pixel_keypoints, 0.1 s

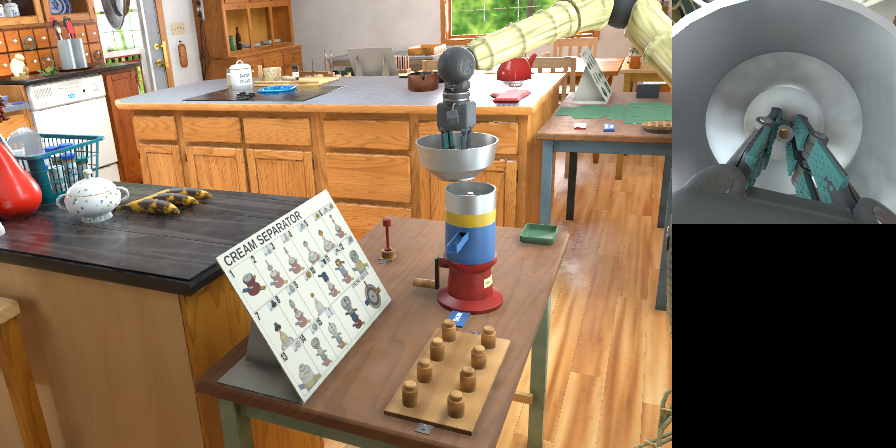R 294 -150 1508, 7 94 34, -83 -14 54, 18. Base. Camera 668, -7 -94 -34

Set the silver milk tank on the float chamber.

R621321462628397465616396462 B500500500
